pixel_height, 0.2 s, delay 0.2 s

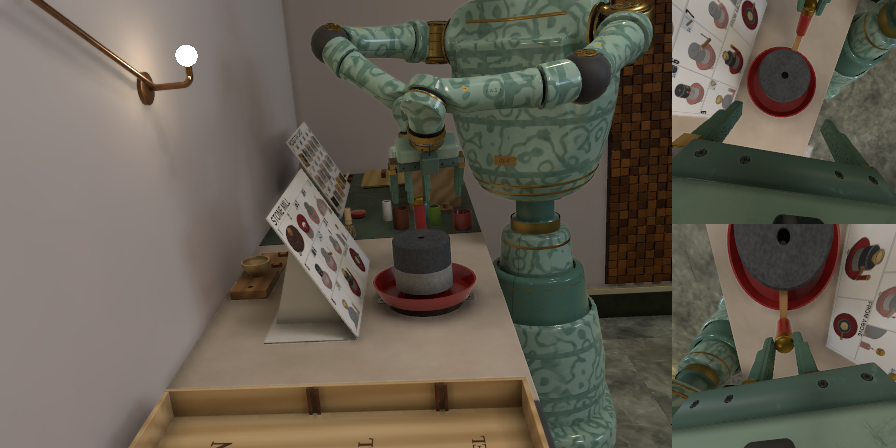R 150 399 1427, 1 100 0, -99 1 -11, 26. L 142 332 1214, -1 91 41, 100 0 2, 110. Base. Camera 603, -3 30 95, 99 10 0

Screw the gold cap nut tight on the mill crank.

R417196204500500501516 L425192271 B500500500
